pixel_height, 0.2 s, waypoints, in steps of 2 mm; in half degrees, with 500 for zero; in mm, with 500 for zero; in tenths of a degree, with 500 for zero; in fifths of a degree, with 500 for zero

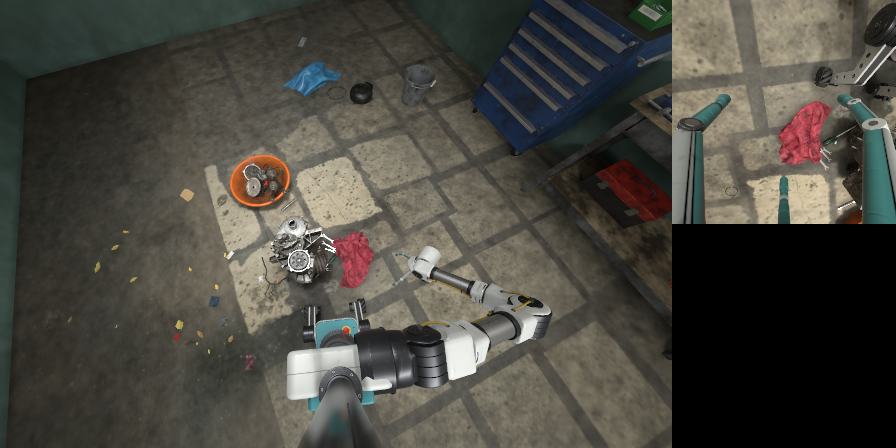R 367 1247 201, -10 99 -5, -97 -9 21, 175, tips 0 -96 200, 83 48 200, -83 48 200. Base. Head -6 69. Camera 1702, -1 93 36, 100 1 0

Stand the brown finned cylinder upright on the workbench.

R384271215470588525500 B500500500
